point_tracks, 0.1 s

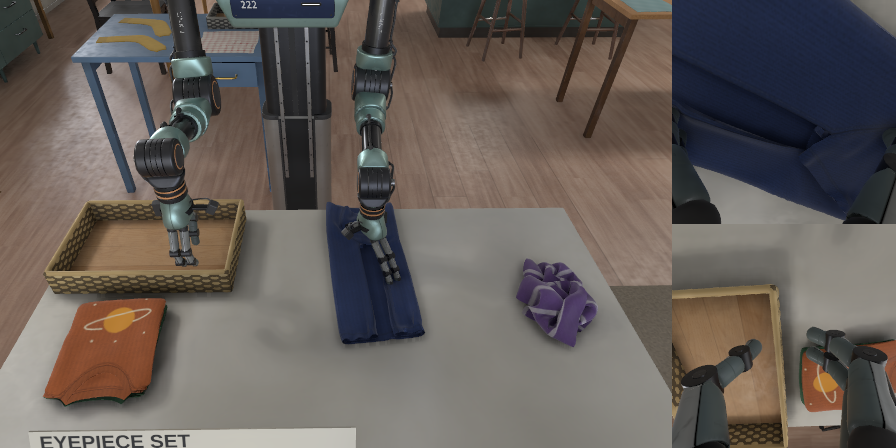R -309 55 1030, 5 75 66, 1 66 -75, 47, tips 0 -33 146, 12 32 147, -12 32 146. L 85 84 1227, 0 75 66, -52 -56 64, 126, tips 0 103 125, 12 -102 128, -12 -102 128. Base. Camera 872, 0 -75 -66
0: (175.7, 205.1, 0.951)
1: (194.1, 237.8, 1.055)
2: (187.3, 259.7, 1.004)
3: (0.000, -0.033, 0.146)
4: (0.012, 0.032, 0.147)
5: (-0.012, 0.032, 0.146)
10: (370.5, 220.3, 1.148)
11: (352.7, 239.2, 1.274)
12: (385.1, 273.8, 1.180)
13: (0.000, 0.103, 0.125)
14: (0.012, -0.102, 0.128)
15: (-0.012, -0.102, 0.128)
base: (0.000, 0.000, 0.000)

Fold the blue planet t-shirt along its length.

0: (175.8, 205.1, 0.951)
1: (194.1, 237.8, 1.055)
2: (187.3, 259.8, 1.004)
5: (-0.012, 0.031, 0.146)
10: (370.3, 220.2, 1.151)
11: (352.7, 238.9, 1.277)
12: (384.7, 273.6, 1.183)
13: (0.000, 0.103, 0.126)
14: (0.012, -0.101, 0.129)
15: (-0.012, -0.103, 0.128)
